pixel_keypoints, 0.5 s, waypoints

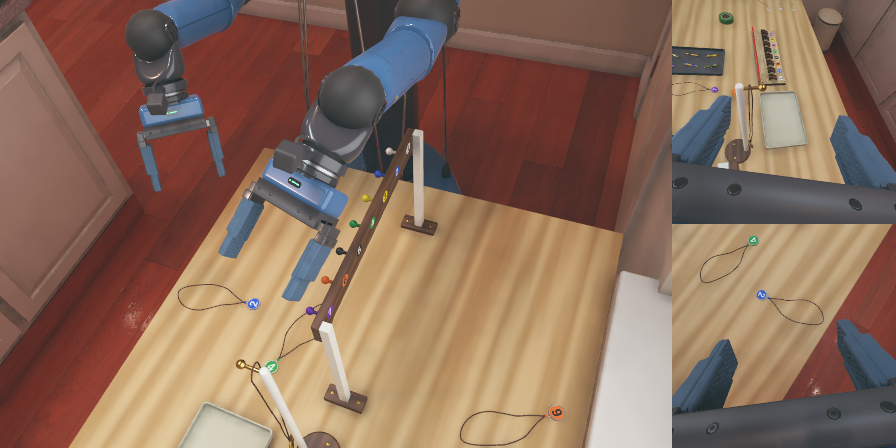R -242 -80 1002, 17 92 34, -95 25 -20, 94. L -87 52 717, -47 88 7, -77 -45 45, 94. Base. Camera 1701, -12 -60 -79

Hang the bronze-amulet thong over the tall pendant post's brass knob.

done
